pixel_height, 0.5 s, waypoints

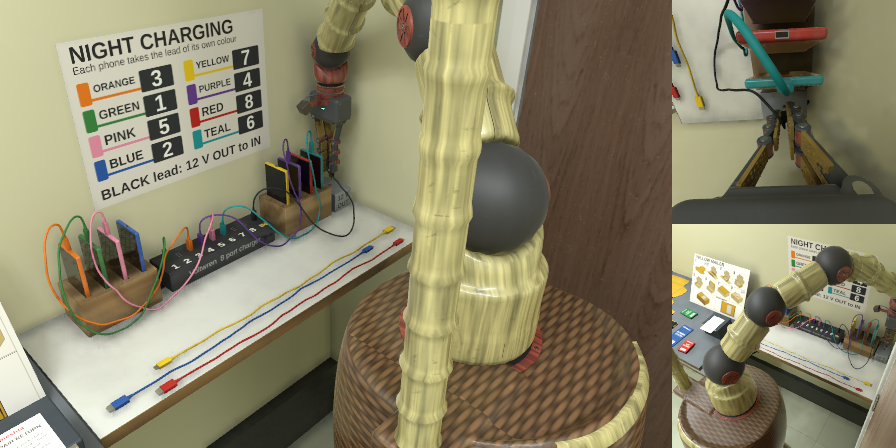R -12 587 1284, 0 100 3, -72 -2 69, 9. Base. Camera 695, 0 51 86, 100 0 0

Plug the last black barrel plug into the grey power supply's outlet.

R327168098505500496496 B500500500
